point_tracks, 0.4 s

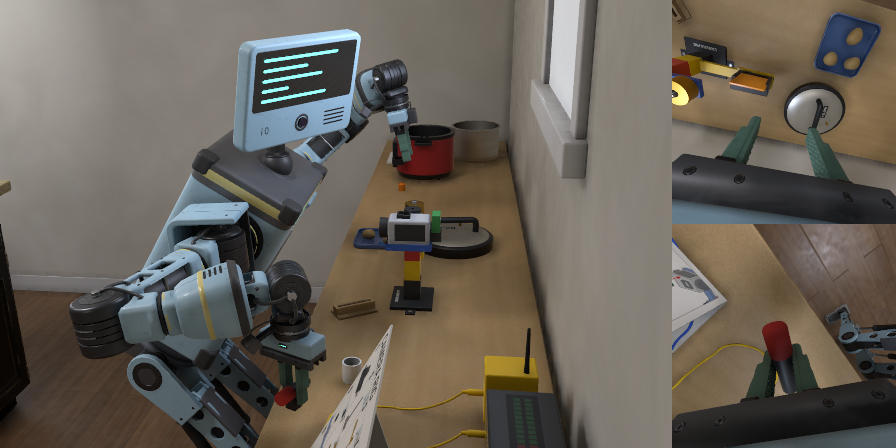R -72 298 1333, 4 94 34, -82 -16 54, 21. L 187 -184 1988, 24 93 28, 16 -32 93, 58. Base. Camera 792, -3 -94 -33
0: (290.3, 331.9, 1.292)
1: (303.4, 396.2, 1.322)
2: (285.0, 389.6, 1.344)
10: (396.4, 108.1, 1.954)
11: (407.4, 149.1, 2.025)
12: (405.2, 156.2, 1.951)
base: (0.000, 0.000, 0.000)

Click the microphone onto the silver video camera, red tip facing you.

0: (317.6, 274.6, 1.349)
1: (324.0, 338.2, 1.376)
2: (316.1, 331.9, 1.400)
10: (396.6, 108.1, 1.954)
11: (407.5, 149.2, 2.025)
12: (405.3, 156.3, 1.951)
